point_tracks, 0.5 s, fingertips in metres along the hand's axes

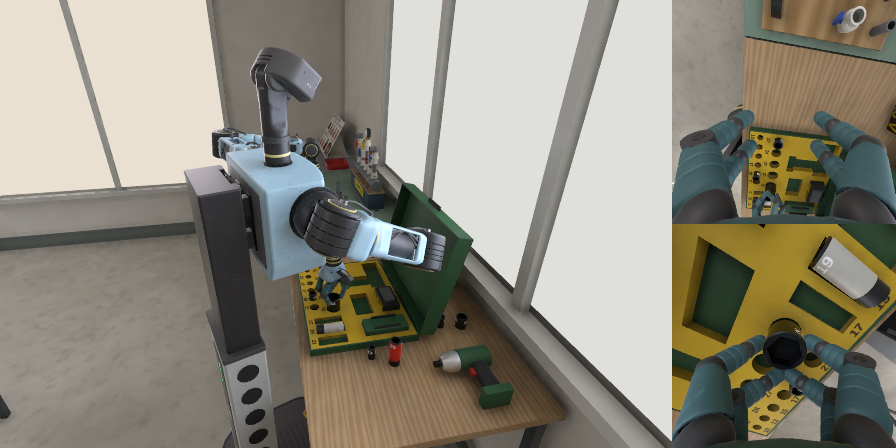R -14 233 1189, -2 88 48, -76 30 -58, 35, tips 18 -25 131, 19 27 131, -19 6 125, -19 -5 125. L -90 -86 1453, 1 89 45, 95 -16 28, 61, tips 18 39 131, 19 -39 131, -19 -39 131, -19 39 131. Base. Camera 812, -1 -89 -45
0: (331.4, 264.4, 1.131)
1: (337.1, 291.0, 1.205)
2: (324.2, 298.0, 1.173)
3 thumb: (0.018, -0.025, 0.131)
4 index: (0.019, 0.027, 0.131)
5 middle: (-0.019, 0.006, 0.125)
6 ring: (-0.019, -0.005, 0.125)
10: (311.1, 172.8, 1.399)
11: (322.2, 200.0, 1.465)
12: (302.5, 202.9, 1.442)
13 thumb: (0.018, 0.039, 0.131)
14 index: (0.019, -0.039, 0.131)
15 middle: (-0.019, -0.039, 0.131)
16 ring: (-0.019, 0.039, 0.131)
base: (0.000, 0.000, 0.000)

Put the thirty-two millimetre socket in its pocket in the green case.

0: (331.4, 265.8, 1.133)
1: (335.5, 293.4, 1.202)
2: (326.1, 298.5, 1.179)
3 thumb: (0.018, 0.001, 0.121)
4 index: (0.019, -0.012, 0.112)
5 middle: (-0.019, -0.009, 0.116)
6 ring: (-0.019, 0.009, 0.116)
10: (311.1, 172.8, 1.399)
11: (322.2, 200.0, 1.465)
12: (302.4, 202.9, 1.442)
